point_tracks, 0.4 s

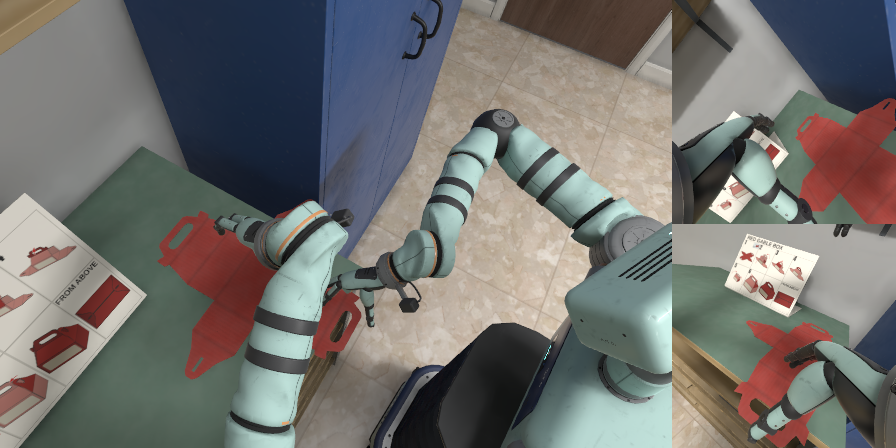R 18 163 833, -22 81 55, -92 -35 16, 81, tips 13 -10 103, 18 89 104, 3 90 105. L -113 47 685, -5 49 87, 82 52 -25, 81, tips 13 31 89, 18 -110 90, 3 -110 91. Base. Camera 901, 6 -49 -87
0: (361.0, 261.6, 0.767)
1: (370.4, 321.6, 0.825)
2: (319.9, 300.8, 0.841)
3: (0.013, -0.010, 0.103)
4: (0.018, 0.089, 0.104)
5: (0.003, 0.090, 0.105)
10: (252.5, 213.6, 0.580)
11: (287.0, 272.2, 0.672)
12: (235.6, 236.4, 0.697)
13: (0.013, 0.031, 0.089)
14: (0.018, -0.110, 0.090)
15: (0.003, -0.110, 0.091)
base: (0.000, 0.000, 0.000)

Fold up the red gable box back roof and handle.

0: (364.6, 265.2, 0.782)
1: (375.6, 329.3, 0.824)
2: (327.9, 305.9, 0.857)
10: (252.7, 213.8, 0.580)
11: (287.1, 272.4, 0.672)
12: (235.8, 236.5, 0.697)
13: (0.012, 0.031, 0.089)
